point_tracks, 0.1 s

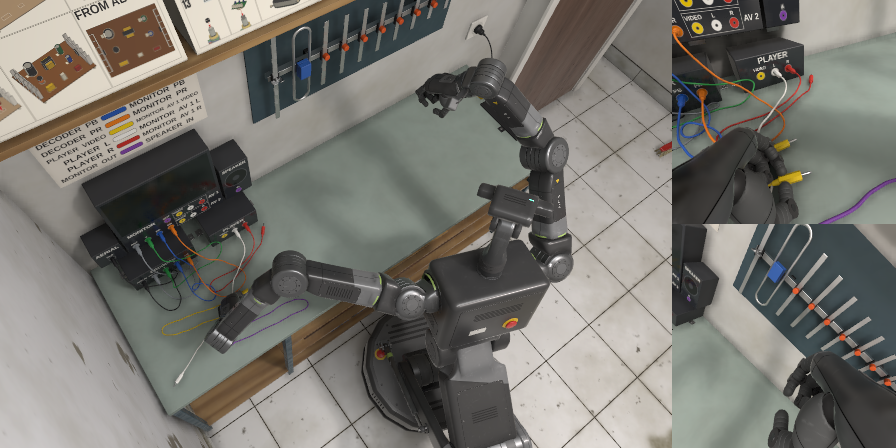R 255 -309 1375, -6 44 89, -71 -65 27, 8, tips 18 31 106, 18 64 108, 7 43 74, -10 40 66, -22 39 60. L -283 267 1647, 40 20 90, 44 81 -38, 0, tips 18 -35 106, 19 -56 107, 7 -44 71, -9 -40 63, -21 -39 57. Base. Camera 1604, 6 -44 -89
0: (440.4, 77.7, 1.268)
1: (433.4, 111.8, 1.371)
2: (425.5, 105.8, 1.379)
3: (0.018, 0.031, 0.106)
4: (0.018, 0.064, 0.108)
5: (0.007, 0.043, 0.074)
6: (-0.010, 0.040, 0.066)
7: (-0.022, 0.039, 0.060)
10: (225.8, 303.2, 1.540)
11: (248.8, 308.1, 1.643)
12: (246.5, 302.6, 1.651)
13: (0.018, -0.035, 0.106)
14: (0.019, -0.056, 0.107)
15: (0.007, -0.044, 0.071)
16: (-0.009, -0.040, 0.063)
17: (-0.021, -0.039, 0.057)
base: (0.000, 0.000, 0.000)

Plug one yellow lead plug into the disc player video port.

0: (440.4, 77.7, 1.268)
1: (433.5, 111.8, 1.371)
2: (425.5, 105.7, 1.379)
7: (-0.021, 0.039, 0.060)
10: (224.7, 302.9, 1.533)
11: (247.9, 307.8, 1.636)
12: (245.5, 302.3, 1.644)
13: (0.019, -0.043, 0.102)
14: (0.020, -0.049, 0.104)
15: (0.007, -0.044, 0.069)
16: (-0.009, -0.040, 0.061)
17: (-0.020, -0.040, 0.055)
